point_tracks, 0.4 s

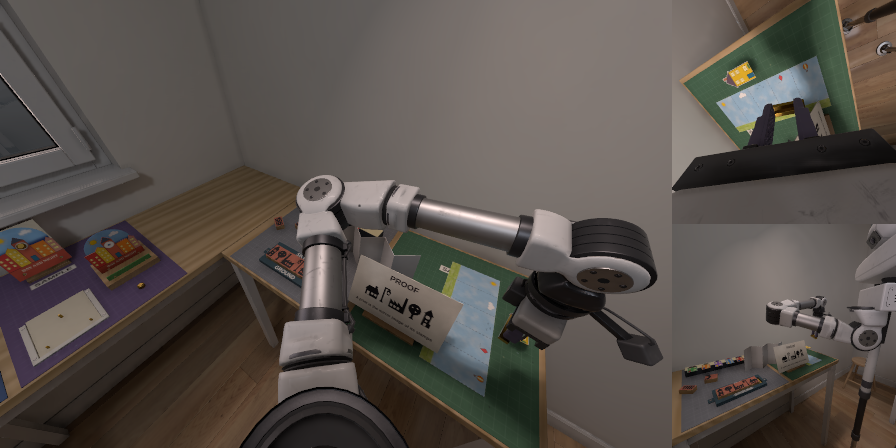R 327 188 406, 15 69 71, -71 58 -41, 27. Base. Camera 588, 0 -76 -65
0: (550.6, 296.9, 0.320)
1: (520.3, 317.0, 0.415)
2: (510.4, 337.0, 0.396)
base: (0.000, 0.000, 0.000)

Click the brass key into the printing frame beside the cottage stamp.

0: (478.7, 265.2, 0.342)
1: (461.5, 290.4, 0.437)
2: (456.8, 298.3, 0.430)
